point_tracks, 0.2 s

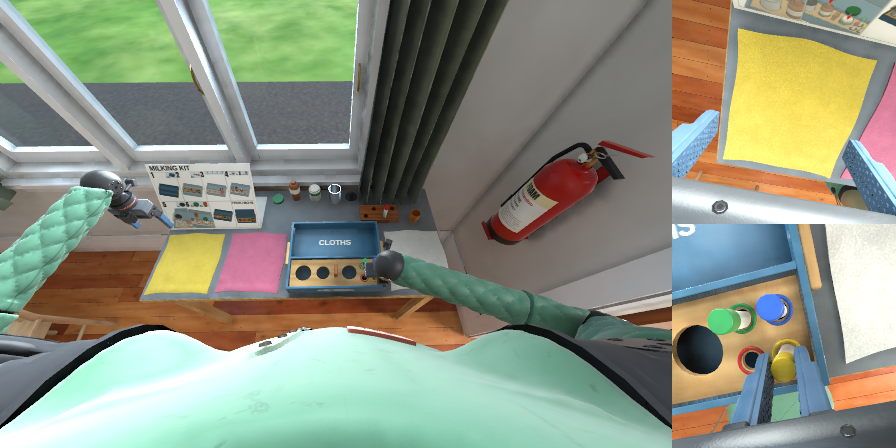R 151 181 832, 0 30 95, 100 -1 1, 19. L -663 3 813, 0 54 84, 100 0 0, 110. Base. Head 0 57. Camera 901, 0 -54 -84
0: (382.2, 268.1, 0.718)
1: (370.3, 271.7, 0.832)
2: (380.9, 271.6, 0.832)
10: (126.4, 203.6, 0.712)
11: (170.2, 223.8, 0.813)
12: (134.4, 223.8, 0.813)
base: (0.000, 0.000, 0.000)
head: (-0.001, 0.999)

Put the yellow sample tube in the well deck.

0: (382.2, 268.1, 0.718)
1: (369.0, 271.7, 0.832)
2: (382.2, 271.6, 0.832)
10: (126.4, 203.6, 0.712)
11: (170.2, 223.8, 0.813)
12: (134.3, 223.8, 0.813)
head: (0.000, 0.999)
